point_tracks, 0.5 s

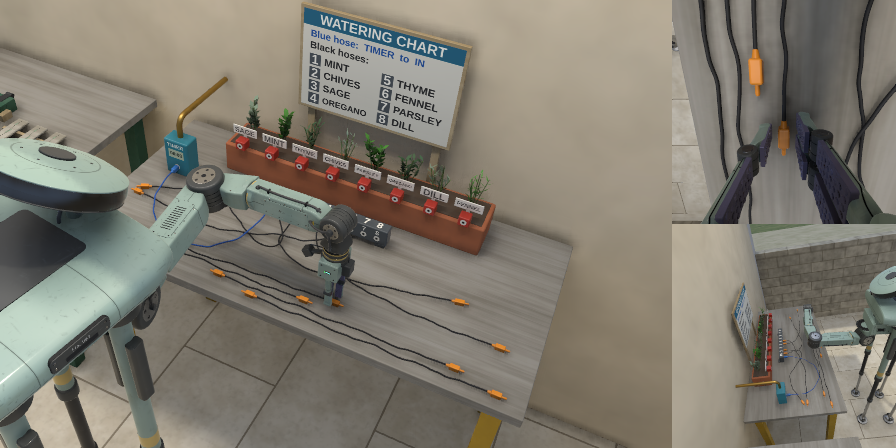R -12 180 1711, -7 74 67, 42 -59 69, 26. Base. Camera 1320, 6 -74 -67
0: (333.7, 260.8, 1.630)
1: (326.5, 299.7, 1.695)
2: (334.2, 287.7, 1.727)
base: (0.000, 0.000, 0.000)

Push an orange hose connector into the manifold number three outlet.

0: (333.4, 262.4, 1.633)
1: (328.5, 297.7, 1.707)
2: (331.9, 292.4, 1.721)
